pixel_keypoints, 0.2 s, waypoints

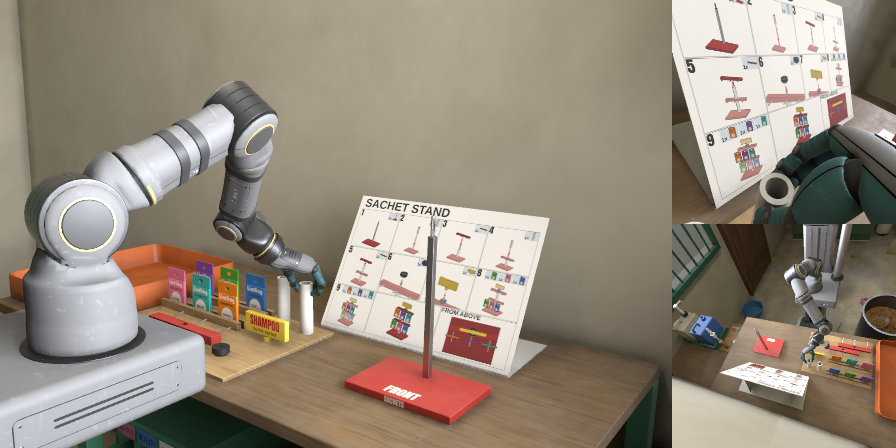R -59 128 1317, 12 74 67, 97 6 -23, 20, tips 13 21 104, 18 53 106, 3 55 105. Base. Camera 481, 1 -98 -19

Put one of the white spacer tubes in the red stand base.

R473471466475540467488542469t501514497i499490497m500495499 B500499500
